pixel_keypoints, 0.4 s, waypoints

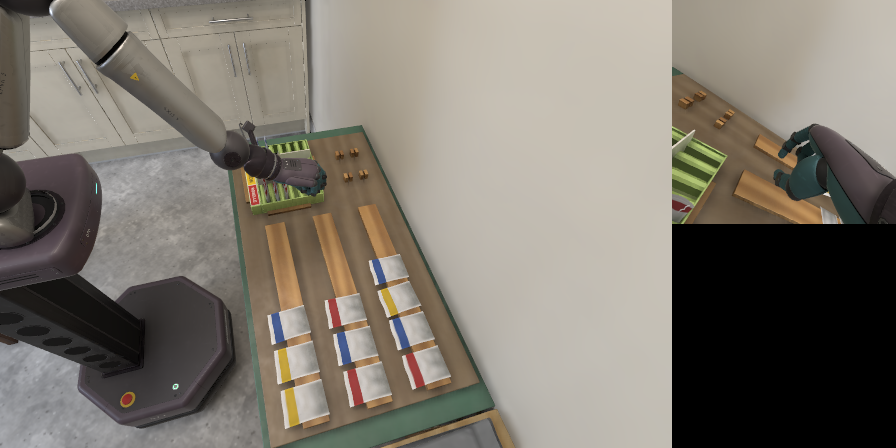R -59 -83 837, 21 51 83, 96 -28 -7, 5, tips 16 38 123, 21 71 125, 6 45 63, -10 43 56, -21 42 51. Base. Camera 808, 3 -57 -82

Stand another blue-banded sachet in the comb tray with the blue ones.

R494493462515527463521522459t500500500i500500501m500500500r500500500l500500500 B500500500
